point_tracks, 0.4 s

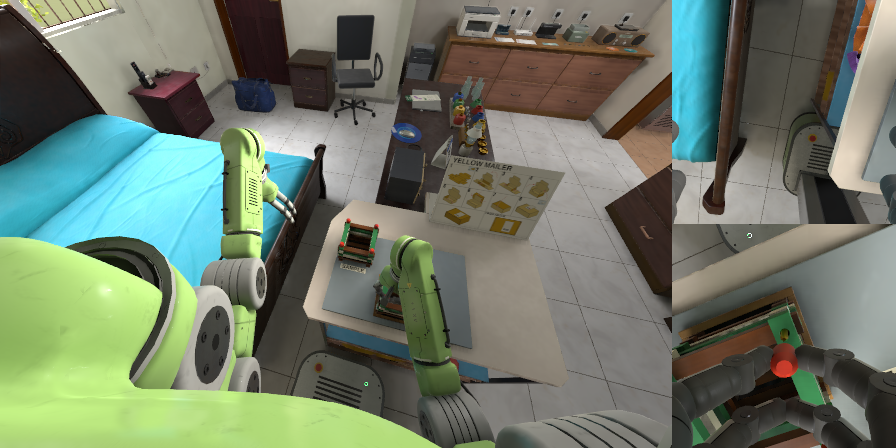R 170 217 708, 0 58 81, -82 -46 33, 10, tips 18 -12 146, 18 14 146, -18 7 143, -18 -5 143. L -213 -32 720, 0 58 81, 100 8 -5, 126, tips 18 74 147, 18 -74 147, -18 -74 147, -18 74 147. Base. Camera 850, 0 -58 -81
0: (397.2, 277.1, 0.610)
1: (393.0, 294.4, 0.703)
2: (384.4, 289.0, 0.713)
3: (0.018, -0.012, 0.146)
4: (0.018, 0.014, 0.146)
5: (-0.018, 0.007, 0.143)
6: (-0.018, -0.005, 0.143)
10: (258.3, 186.4, 0.622)
11: (291.1, 214.7, 0.716)
12: (246.6, 211.4, 0.724)
13: (0.018, 0.074, 0.147)
14: (0.018, -0.074, 0.147)
15: (-0.018, -0.074, 0.147)
16: (-0.018, 0.074, 0.147)
base: (0.000, 0.000, 0.000)

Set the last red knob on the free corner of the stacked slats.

0: (394.9, 281.1, 0.614)
1: (389.6, 296.8, 0.709)
2: (383.9, 293.2, 0.715)
3: (0.018, 0.001, 0.140)
4: (0.018, -0.006, 0.137)
5: (-0.018, -0.004, 0.138)
6: (-0.018, 0.006, 0.138)
